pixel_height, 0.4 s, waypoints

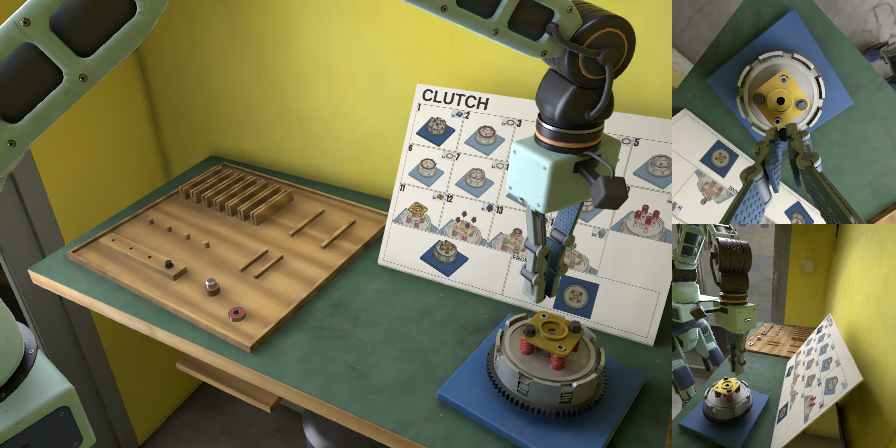R 217 454 554, -1 100 0, -89 -1 -45, 9. Base. Camera 610, -3 54 84, 100 6 0

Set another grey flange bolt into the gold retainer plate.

R548290144500500499491 B500500500
